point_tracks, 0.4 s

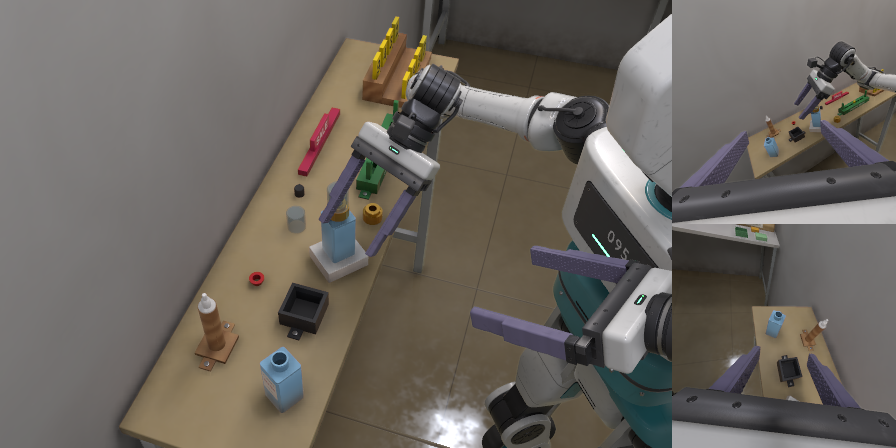R 22 13 1118, -49 83 26, -78 -56 30, 84. L 212 75 838, -72 -16 68, 65 -49 58, 128. Camera 1088, -1 -67 -75
0: (387.6, 167.1, 1.087)
1: (374.8, 249.3, 1.103)
2: (324.0, 213.0, 1.134)
10: (610.9, 310.1, 0.757)
11: (542.2, 253.9, 0.881)
12: (479.2, 320.5, 0.796)

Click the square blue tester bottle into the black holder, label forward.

0: (345.7, 225.6, 1.050)
1: (341.8, 306.1, 1.087)
2: (295.2, 266.6, 1.129)
10: (610.9, 310.8, 0.757)
11: (542.1, 254.4, 0.881)
12: (479.1, 321.3, 0.795)
